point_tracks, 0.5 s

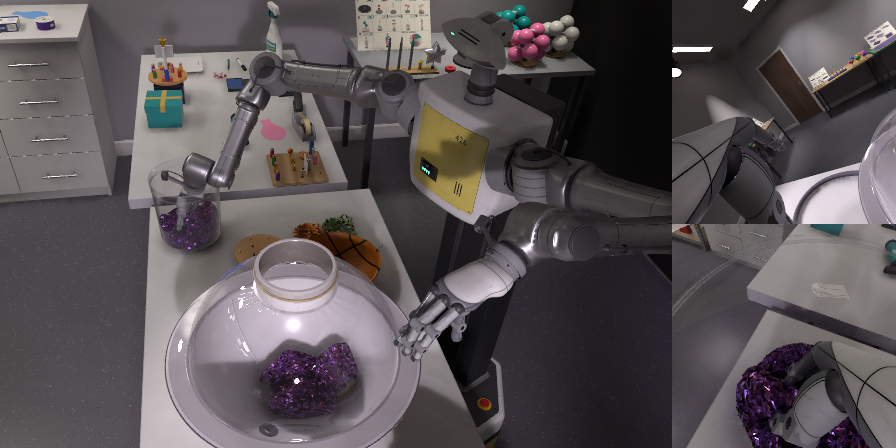R -483 7 1836, -26 95 18, -17 -23 96, 11, tips 16 34 134, 24 61 135, 6 60 135, -12 58 132. L 147 174 917, -35 85 39, 73 -1 68, 104, tips 9 10 133, 25 -112 135, 6 -113 135, -11 -113 131. Base. Camera 1204, 5 -78 -62
0: (187.2, 187.9, 1.815)
1: (178.3, 226.3, 1.821)
2: (179.1, 224.0, 1.851)
3: (0.016, 0.034, 0.134)
4: (0.024, 0.061, 0.135)
5: (0.006, 0.060, 0.135)
6: (-0.012, 0.058, 0.132)
10: (463.8, 271.9, 0.871)
11: (453.7, 330.2, 0.960)
12: (403.9, 341.5, 0.875)
13: (0.009, 0.010, 0.133)
14: (0.025, -0.112, 0.135)
15: (0.006, -0.113, 0.135)
16: (-0.011, -0.113, 0.131)
base: (0.000, 0.000, 0.000)

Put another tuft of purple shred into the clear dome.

0: (187.0, 187.2, 1.813)
1: (178.1, 225.3, 1.824)
2: (178.7, 223.8, 1.843)
3: (0.016, 0.038, 0.133)
4: (0.024, 0.057, 0.134)
5: (0.006, 0.057, 0.134)
6: (-0.011, 0.054, 0.131)
10: (463.2, 271.7, 0.871)
11: (453.2, 330.0, 0.960)
12: (403.3, 341.3, 0.875)
